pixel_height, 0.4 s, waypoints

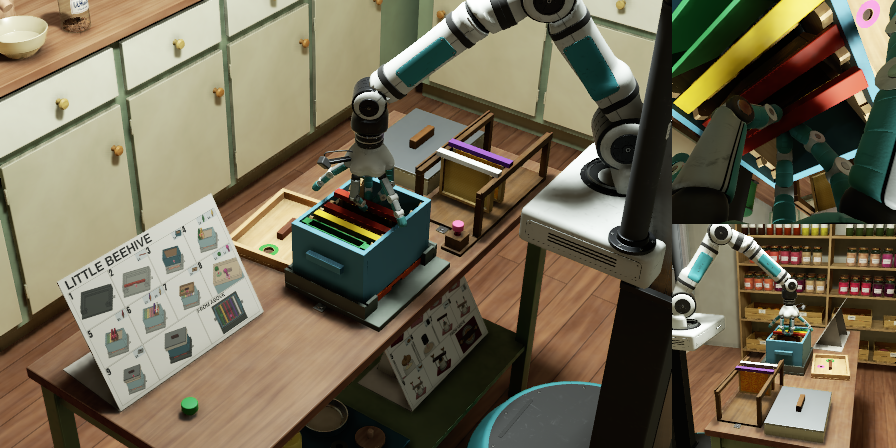R 72 1316 1916, 0 100 0, 60 0 80, 14, tips 0 -16 145, 112 -36 129, 8 12 144, -8 12 144, -112 -36 130. Base. Camera 1488, 0 58 81, 100 0 0

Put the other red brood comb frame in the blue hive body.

R367207157500500500487t500522485i500500500m500482491r500482491l500500500
